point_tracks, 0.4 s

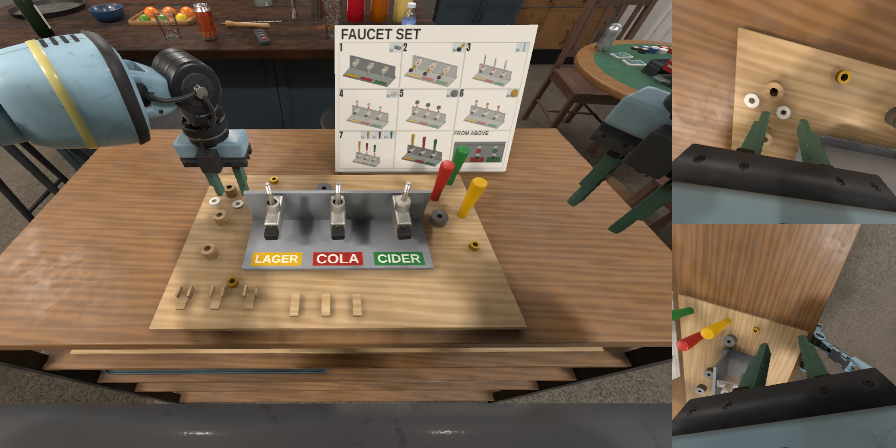R 324 -19 327, 0 63 78, 50 67 -54, 40. L -211 -71 543, 0 63 78, 100 -1 0, 40. Base. Head 0 51. Camera 437, 0 -63 -78
0: (705.9, 115.0, 0.234)
1: (575.9, 192.4, 0.343)
2: (627.1, 224.0, 0.311)
10: (209.1, 135.5, 0.449)
11: (245.7, 187.6, 0.543)
12: (216.2, 187.8, 0.542)
base: (0.000, 0.000, 0.000)
head: (-0.001, 0.891)

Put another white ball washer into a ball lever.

0: (705.3, 115.1, 0.234)
1: (575.6, 192.4, 0.344)
2: (626.8, 223.9, 0.311)
10: (216.0, 152.4, 0.475)
11: (249.4, 199.4, 0.569)
12: (221.2, 199.5, 0.568)
